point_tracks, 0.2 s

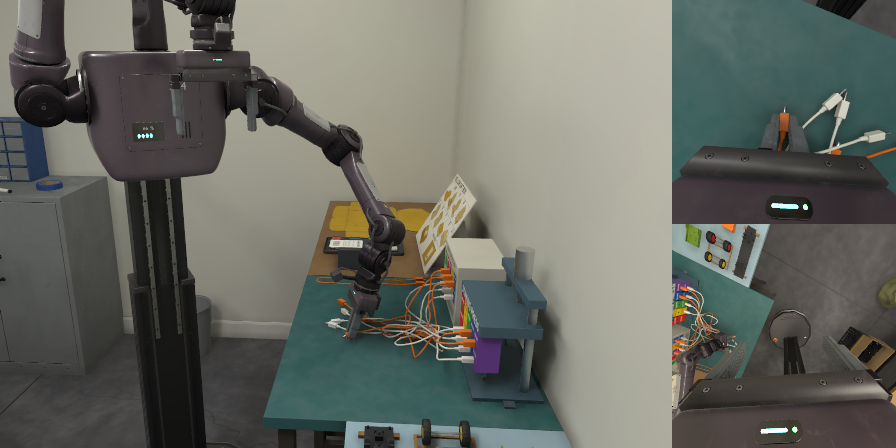R -200 -165 928, -1 96 29, -89 13 -44, 110. L 40 279 1434, -28 93 23, -18 -29 94, 13. Base. Camera 706, 0 -96 -29
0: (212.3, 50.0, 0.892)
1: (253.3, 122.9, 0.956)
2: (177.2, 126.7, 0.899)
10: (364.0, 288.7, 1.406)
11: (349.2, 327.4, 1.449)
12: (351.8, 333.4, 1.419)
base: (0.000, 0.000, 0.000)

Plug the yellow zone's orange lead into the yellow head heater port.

0: (212.4, 50.0, 0.892)
1: (253.4, 122.9, 0.956)
2: (177.3, 126.7, 0.899)
10: (364.1, 286.9, 1.404)
11: (349.9, 326.9, 1.442)
12: (351.5, 330.5, 1.423)
